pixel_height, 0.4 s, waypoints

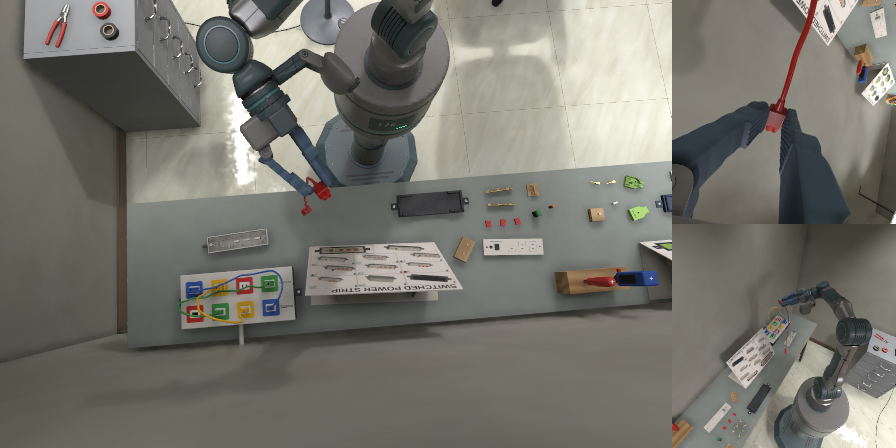R -21 642 167, 56 44 -70, 79 -3 61, 20. Base. Camera 1307, 1 99 14, 100 -1 0

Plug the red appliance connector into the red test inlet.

R281190664499501501490 B500500500
